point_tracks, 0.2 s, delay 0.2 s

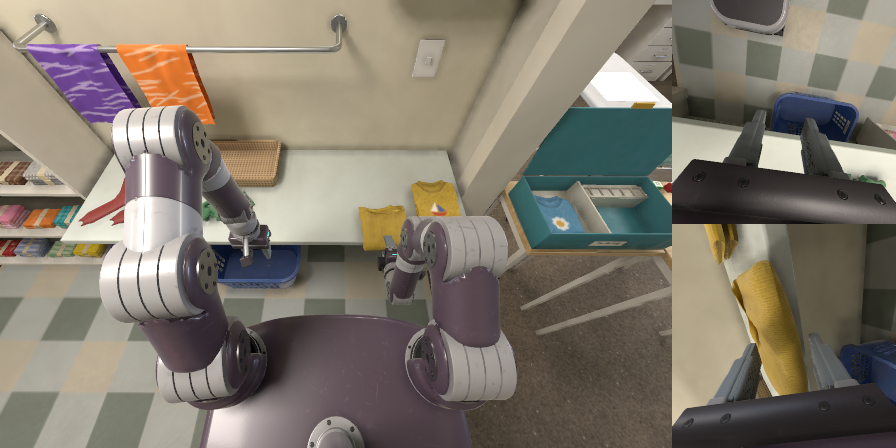R 182 79 966, -1 -53 85, -1 85 53, 57. L -225 85 797, 0 53 85, -100 -1 1, 43. Base. Head 0 57. Camera 872, 0 -54 -84
0: (392.6, 267.8, 0.864)
1: (387.3, 236.3, 0.945)
2: (384.9, 253.8, 0.986)
10: (247.1, 231.3, 0.696)
11: (247.6, 251.9, 0.798)
12: (269.0, 252.1, 0.797)
base: (0.000, 0.000, 0.000)
head: (0.002, 1.001)

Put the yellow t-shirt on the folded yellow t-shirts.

0: (392.2, 265.1, 0.871)
1: (386.5, 238.3, 0.962)
2: (385.2, 247.8, 0.984)
10: (247.1, 231.3, 0.696)
11: (247.7, 251.8, 0.798)
12: (269.0, 252.1, 0.797)
